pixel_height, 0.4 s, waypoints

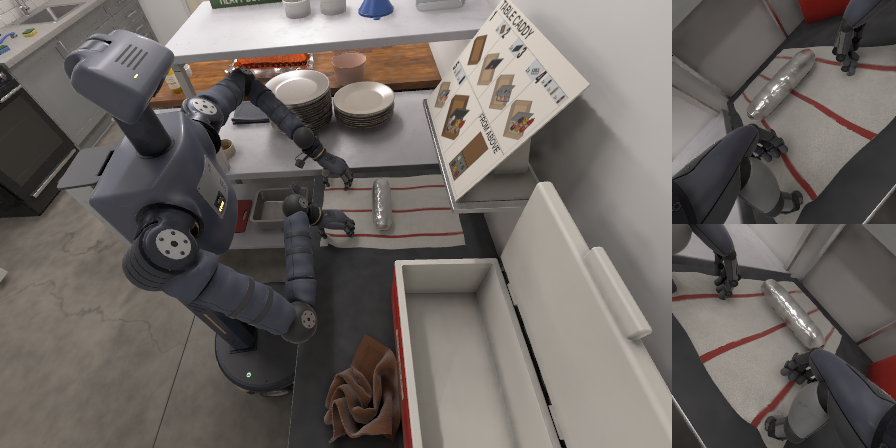R -77 833 626, 1 100 1, 95 -1 32, 62, tips 15 9 124, 21 85 125, 4 86 125, -12 86 122, -28 89 109. L -73 833 846, 1 100 0, -96 1 29, 57, tips 15 -11 124, 21 -82 125, 4 -83 125, -12 -83 121, -28 -85 109. Base. Camera 848, -7 78 62, 100 9 0

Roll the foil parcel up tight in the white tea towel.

R335232013500500500487t501508500i500496500m500498500r500494500l500493500 L336185012500500500494t500493500i500504500m500503500r500507500l500506500 B500500500
